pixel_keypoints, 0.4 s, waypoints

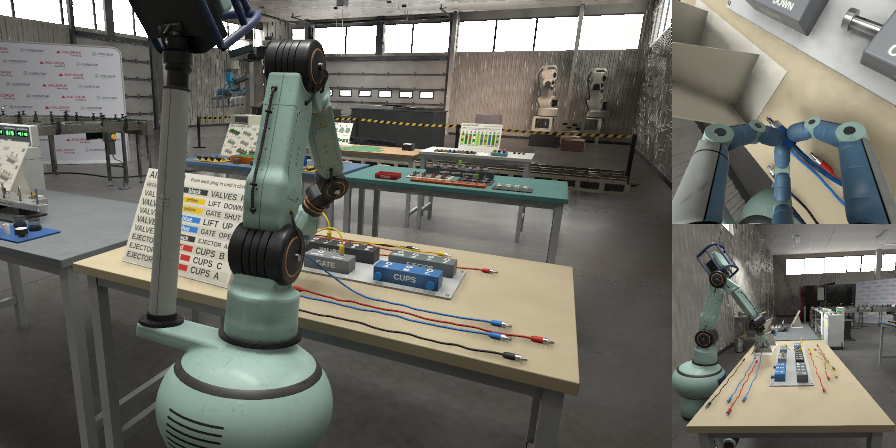R -148 70 1340, -54 72 44, 73 66 -17, 10, tips 0 -10 130, 13 5 133, -13 5 133. Base. Camera 510, 3 -97 -25

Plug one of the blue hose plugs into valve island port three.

R476427489456481478462486481t500500501i490498494m510498494 B500500500
